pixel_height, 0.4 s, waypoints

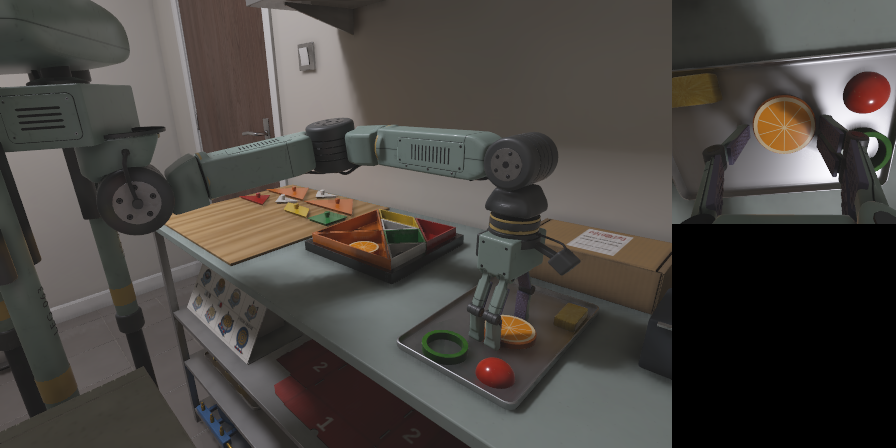R 234 349 506, 0 100 0, -81 0 -58, 84. Base. Camera 369, -2 33 94, 100 6 0

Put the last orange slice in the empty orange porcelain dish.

R503322020500500500486 B500500500
